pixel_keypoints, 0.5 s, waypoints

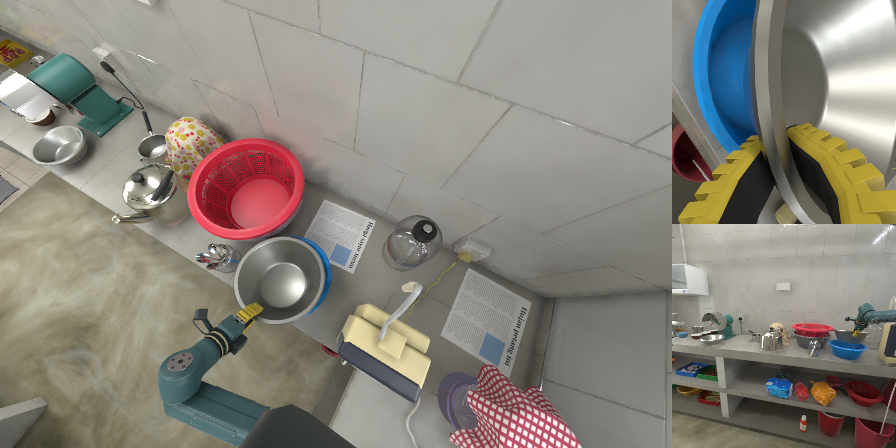R -234 256 667, 35 -21 91, 45 -82 -36, 2. Base. Camera 939, 0 -36 -93

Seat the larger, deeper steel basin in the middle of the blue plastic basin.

R389667499420628497421624501 B500500500
